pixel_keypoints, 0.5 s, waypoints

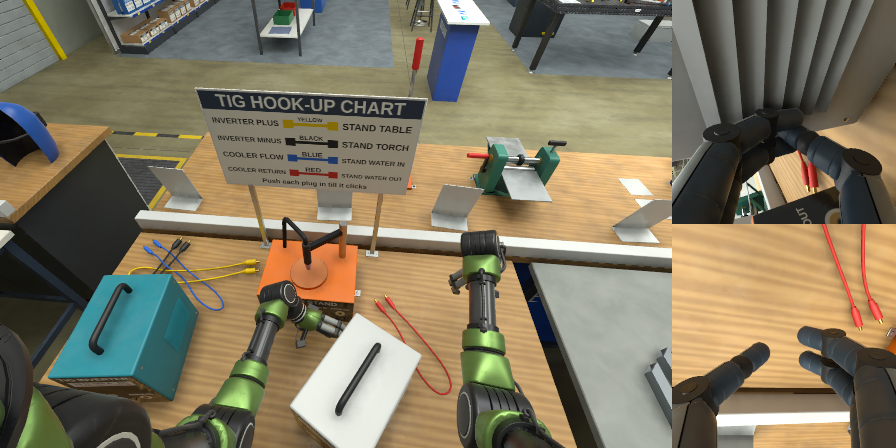R 370 182 897, -13 60 79, -98 4 -19, 23, tips 0 -20 145, 12 19 147, -12 20 147. L 27 323 888, 90 44 8, -31 49 81, 0, tips 0 4 142, 12 6 140, -12 6 140. Base. Camera 978, 0 -67 -74

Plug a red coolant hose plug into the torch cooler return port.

R647563498634591499618594497t500500500i500501500m500501500 L470640499506666499508664499t500474481i500509493m500509493
